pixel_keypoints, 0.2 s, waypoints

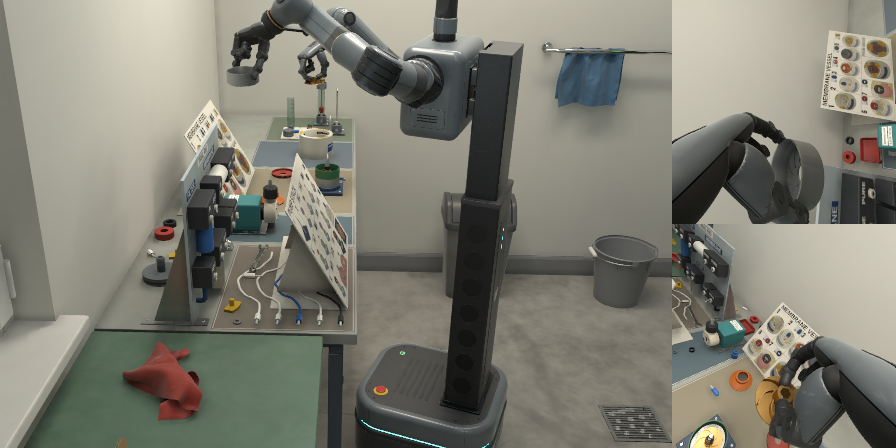R -76 -475 2461, 6 96 26, -92 15 -35, 6, tips 18 29 108, 25 59 110, 6 45 63, -14 43 56. L -239 -400 1933, -35 92 14, 71 36 -60, 51, tips 16 -2 124, 28 -95 125, 6 -45 63, -14 -43 56. Base. Camera 949, 1 -91 -41

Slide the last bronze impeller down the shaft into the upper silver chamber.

R473229501478285500474285501t502508497i499492496m500500500r500500500 L422204501413273503400266498t502477499i498522500m500500500r500500500 B500500501
